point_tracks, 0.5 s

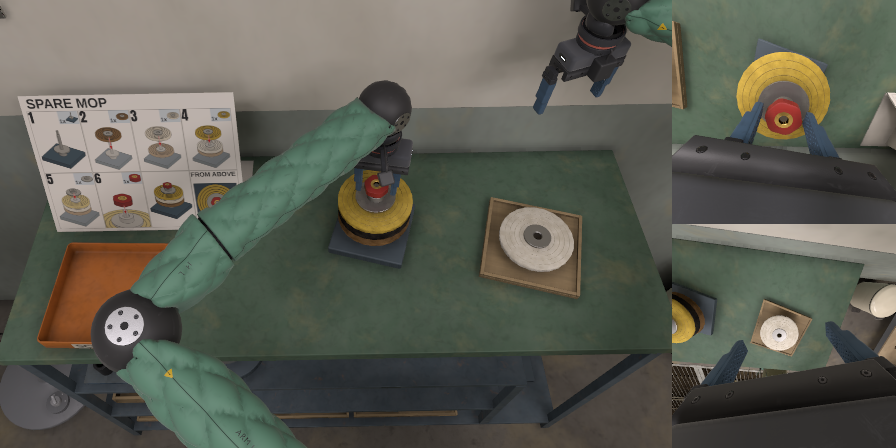R 419 -228 962, 1 54 84, 94 -30 18, 110. L 78 -74 1038, 0 54 84, -98 -15 10, 57. Camera 1007, -1 -53 -85
0: (594.7, 41.5, 0.861)
1: (536.5, 105.7, 0.950)
2: (598.7, 87.2, 0.973)
10: (379.5, 143.7, 0.937)
11: (355.9, 182.0, 1.042)
12: (395.0, 187.4, 1.035)

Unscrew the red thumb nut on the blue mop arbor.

0: (594.7, 41.6, 0.861)
1: (536.5, 105.7, 0.950)
2: (598.7, 87.2, 0.973)
10: (379.0, 143.8, 0.937)
11: (366.3, 182.8, 1.041)
12: (384.7, 186.6, 1.035)
